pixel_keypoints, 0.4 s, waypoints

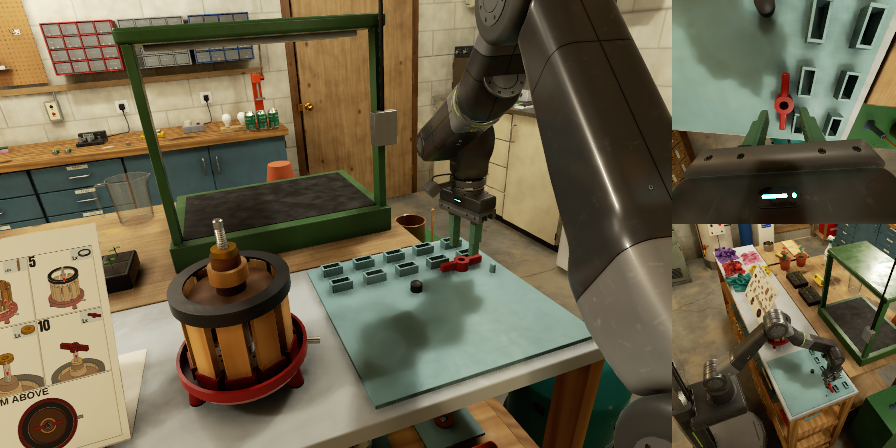R 271 44 853, 7 91 41, -48 -33 82, 44. Base. Camera 471, -7 -91 -41

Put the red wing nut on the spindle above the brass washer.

R627475518635561517614543516 B500500500
